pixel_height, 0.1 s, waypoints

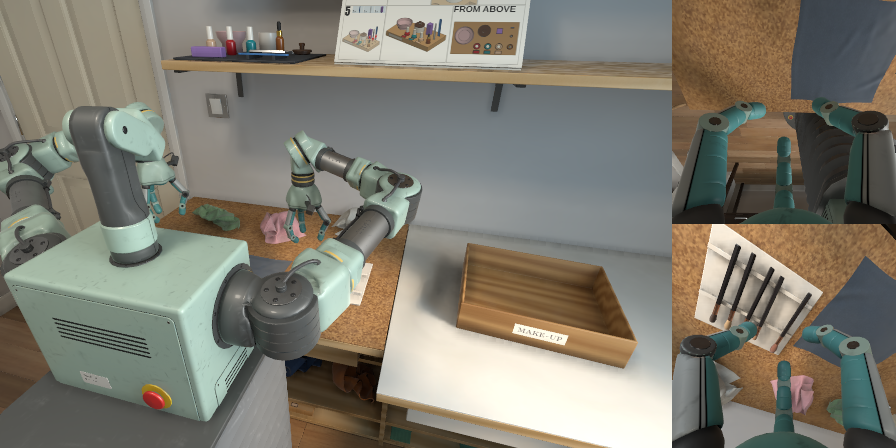R -82 510 889, 0 100 0, -97 0 26, 56, tips 0 -43 147, 28 16 147, -28 16 147. L -458 446 887, 1 100 0, 96 -1 29, 57, tips 0 44 147, 28 -16 147, -28 -16 147. Base. Camera 666, 0 47 88, 100 -1 0

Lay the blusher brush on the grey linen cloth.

R301234146500500500484t500512500i496498500m504498500 L160212213500486501487t500487500i496502500m504502500
